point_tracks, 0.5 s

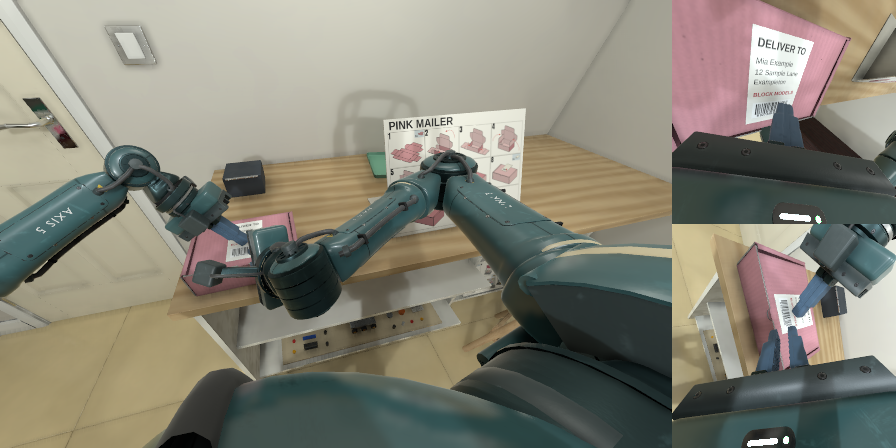R -146 61 408, -55 1 84, -16 -98 -9, 13. L -201 31 477, 56 56 61, 80 -56 -22, 0. Base. Head -25 42. Camera 1241, 0 -74 -67
0: (277.0, 266.2, 0.308)
1: (256.9, 265.4, 0.410)
2: (253.4, 247.7, 0.407)
10: (185.9, 202.8, 0.404)
11: (243.8, 234.9, 0.474)
12: (237.2, 240.0, 0.479)
base: (0.000, 0.000, 0.000)
head: (-0.437, 0.732)

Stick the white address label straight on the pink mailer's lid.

0: (276.8, 266.4, 0.308)
1: (256.8, 265.4, 0.410)
2: (253.3, 247.8, 0.407)
10: (188.4, 217.6, 0.404)
11: (245.9, 247.5, 0.475)
12: (239.3, 252.5, 0.479)
